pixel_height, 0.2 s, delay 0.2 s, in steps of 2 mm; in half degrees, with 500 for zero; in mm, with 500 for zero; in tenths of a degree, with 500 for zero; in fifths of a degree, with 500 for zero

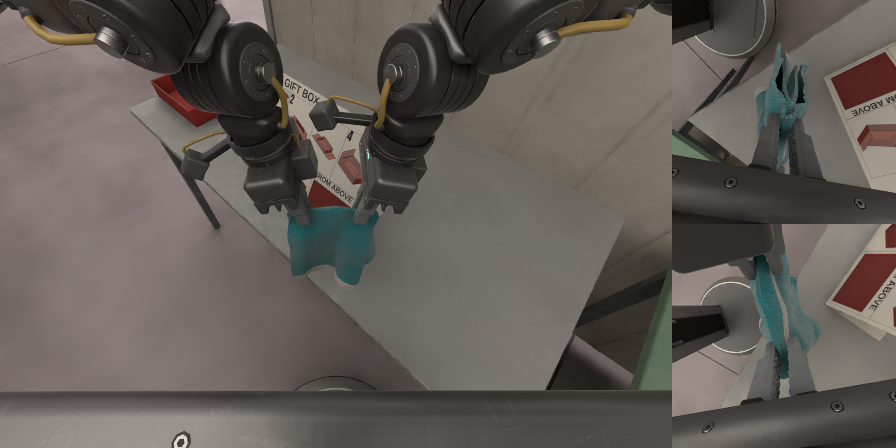R 36 335 257, -23 97 0, -1 0 100, 10. L -48 334 256, 23 97 0, 0 0 100, 11. Base. Head 0 55. Camera 1440, 0 82 57, 100 0 0

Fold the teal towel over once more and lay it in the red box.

R360211553500500500496 L302211553500500500495 B499500527
